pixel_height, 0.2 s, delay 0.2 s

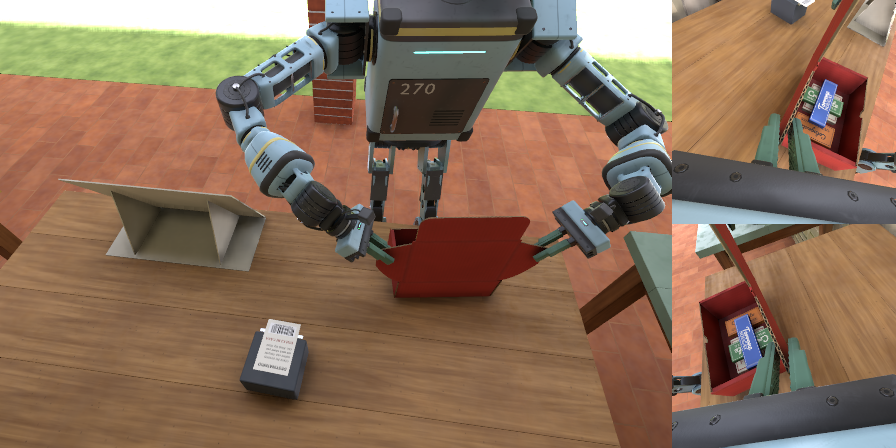R 112 673 438, 76 62 -19, -24 1 -97, 12. L 441 671 442, -76 61 -21, -27 -1 96, 12. Base. Camera 867, 0 79 62, 100 0 0

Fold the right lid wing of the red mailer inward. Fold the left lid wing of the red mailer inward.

R388251192499515501489 L533249195498484500489 B500500500
